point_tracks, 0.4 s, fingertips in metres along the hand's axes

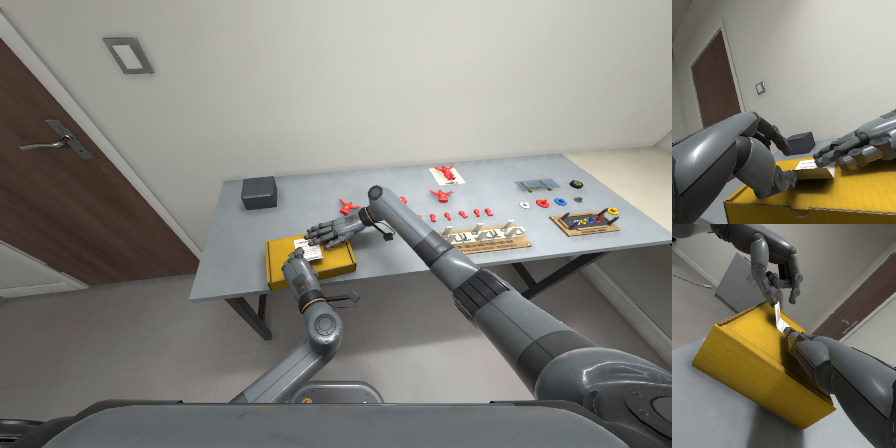R 1 72 770, -31 64 71, -94 -8 -34, 29, tips 58 103 74, 33 143 96, 6 154 100, -22 142 100. L -93 101 637, -13 -16 98, 57 80 21, 10, tips 16 -29 123, 25 -66 125, 6 -44 75, -13 -40 66. Base. Head 0 50. Camera 646, 0 -64 -76
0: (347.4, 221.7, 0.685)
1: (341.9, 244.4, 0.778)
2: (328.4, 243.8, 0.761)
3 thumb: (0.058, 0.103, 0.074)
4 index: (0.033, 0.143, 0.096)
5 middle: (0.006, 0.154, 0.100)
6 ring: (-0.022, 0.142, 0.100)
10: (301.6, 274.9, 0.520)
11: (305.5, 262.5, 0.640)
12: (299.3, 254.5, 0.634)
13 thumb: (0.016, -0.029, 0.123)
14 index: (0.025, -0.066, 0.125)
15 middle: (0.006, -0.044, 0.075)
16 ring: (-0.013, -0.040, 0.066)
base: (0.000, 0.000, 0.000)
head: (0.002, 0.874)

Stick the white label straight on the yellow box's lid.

0: (347.0, 224.3, 0.701)
1: (344.4, 246.4, 0.794)
2: (334.0, 246.5, 0.785)
4 index: (0.032, 0.137, 0.102)
5 middle: (0.006, 0.140, 0.113)
6 ring: (-0.022, 0.140, 0.102)
10: (301.5, 274.0, 0.523)
11: (305.7, 262.3, 0.644)
12: (299.1, 253.8, 0.637)
13 thumb: (0.016, -0.027, 0.123)
15 middle: (0.006, -0.044, 0.074)
base: (0.000, 0.000, 0.001)
